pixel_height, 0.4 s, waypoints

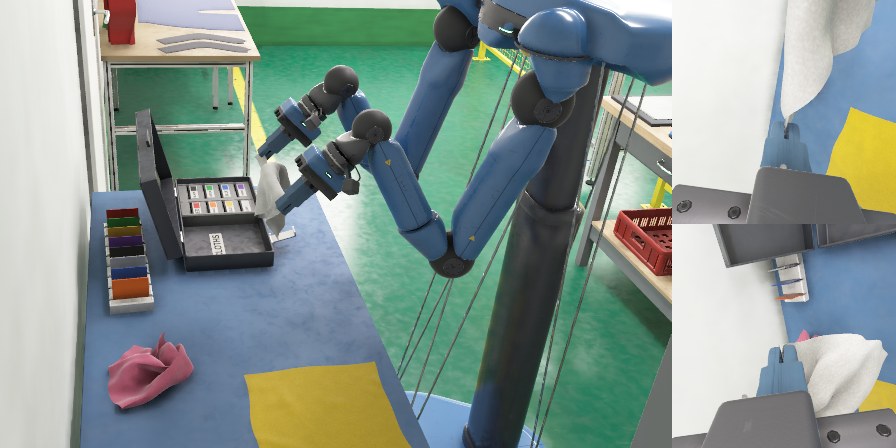R -96 740 1576, -69 70 -17, 69 71 16, 2. L -41 738 1341, -70 70 -16, 68 71 16, 2. Base. Camera 1102, 4 50 87, 100 -8 0

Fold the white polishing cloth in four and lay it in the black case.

R231177302501500499501 L245233303500500499501 B500500500
